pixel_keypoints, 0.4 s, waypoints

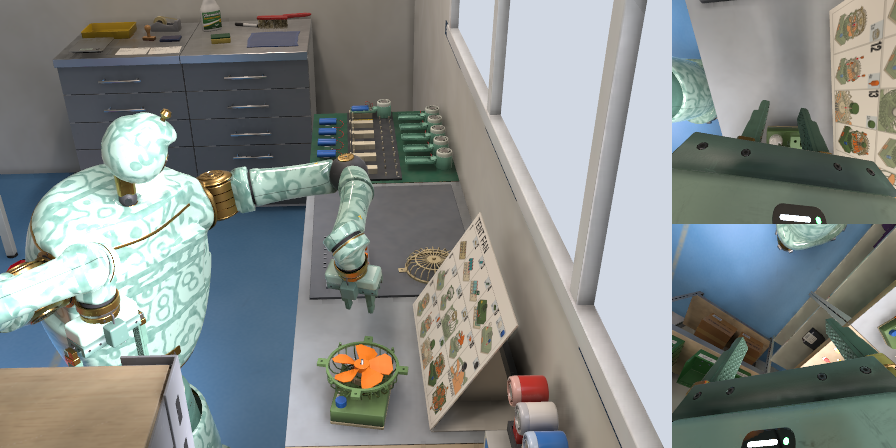R -377 247 1261, 3 86 51, 63 -41 66, 110. L 52 177 1624, 15 68 72, 94 14 -32, 41. Base. Camera 1113, -3 -86 -50

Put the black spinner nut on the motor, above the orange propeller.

R265630500247746500309685500 L518517589533572586508571576 B500500500
